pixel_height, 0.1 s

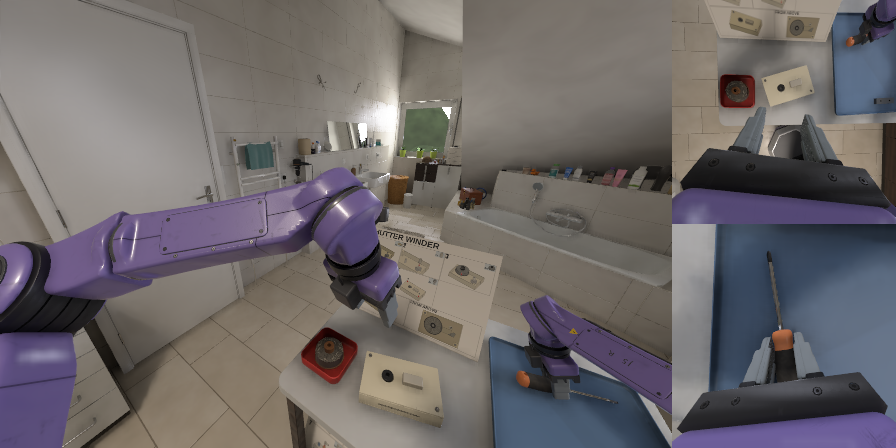R 531 567 355, 34 93 -10, -24 -1 -97, 29. L 63 269 293, 29 91 30, 73 0 -69, 50. Base. Camera 591, 0 38 93, 100 0 0

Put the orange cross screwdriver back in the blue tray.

R554384024500500500490 L373306322 B500500500
